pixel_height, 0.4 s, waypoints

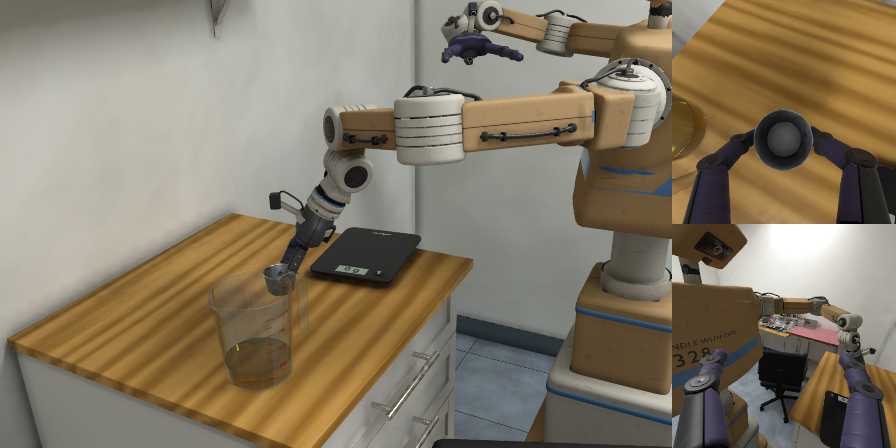R 283 249 1414, 3 7 -100, -100 -3 -3, 126, tips 0 -74 146, 0 74 147. L -123 548 1055, -54 84 0, 1 0 100, 46, tips 0 31 146, 0 -31 146. Camera 612, -2 39 92, 100 5 0

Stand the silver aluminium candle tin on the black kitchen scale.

R480056363500500500500 L334247066499546498486t500497499i500505499
